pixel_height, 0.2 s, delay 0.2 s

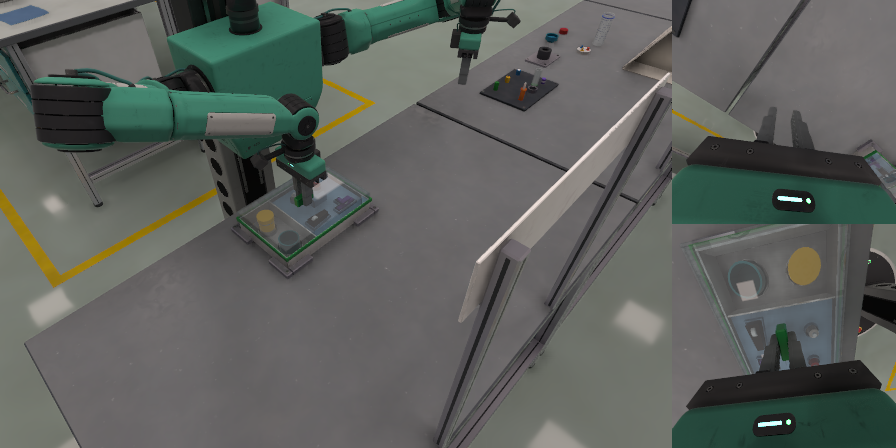R -91 673 749, 0 100 0, -70 0 71, 13. L 313 563 1080, 0 100 0, -26 0 -96, 22. Base. Camera 749, -2 71 70, 100 3 0

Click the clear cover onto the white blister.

R303194081500500501496 L462075187 B500500500
